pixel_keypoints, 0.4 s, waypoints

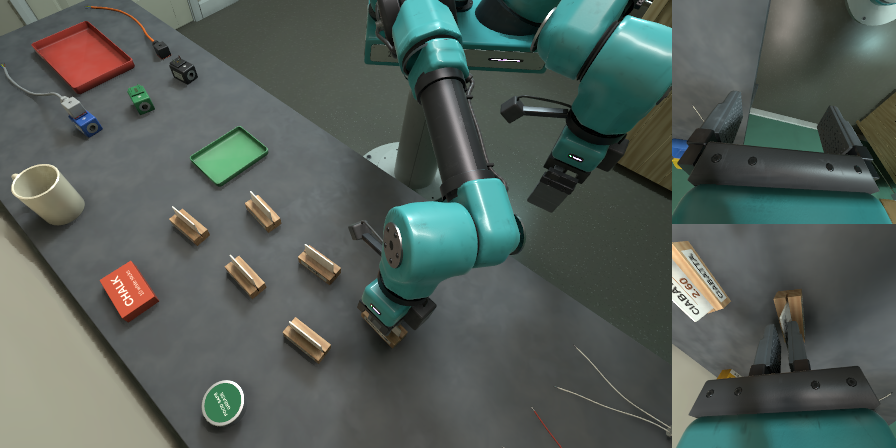R 73 137 577, -13 62 77, 73 -46 50, 13. L 329 -70 589, 0 54 84, 57 -69 44, 94. Camera 1412, 0 -54 -84

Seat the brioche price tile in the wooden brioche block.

R576543440535637430569594468 L762337500
